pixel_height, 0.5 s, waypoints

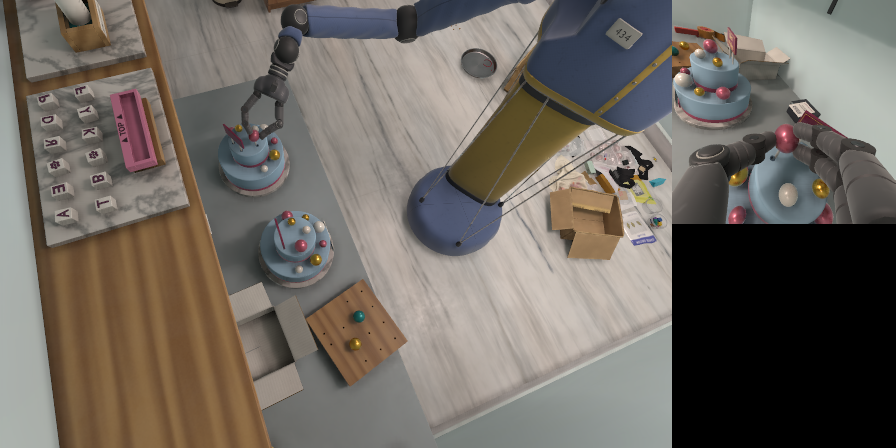R -183 1002 663, -35 50 -79, -93 -29 24, 19, tips 0 -21 175, 15 20 177, -15 22 177. Base. Camera 1262, 7 94 33, 100 -7 0

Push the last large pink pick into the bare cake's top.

R257136225500500500481t500528486i500479491m500477491 B500500500
